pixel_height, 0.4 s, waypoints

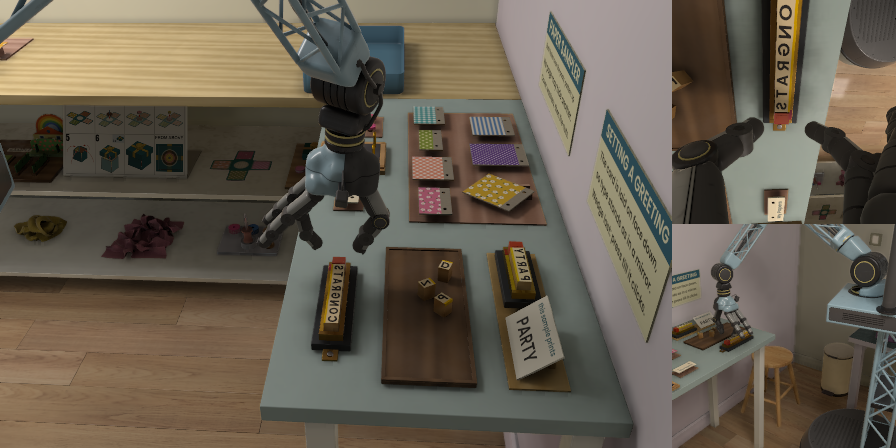R -13 648 910, -8 100 2, -99 -8 8, 49, tips 0 -36 176, 30 117 163, 0 36 178, -30 119 162. Base. Camera 731, -2 56 83, 100 3 0

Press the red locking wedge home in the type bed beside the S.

R333226154500500500511t500495500i500507495m500504500r500506495 B500500500
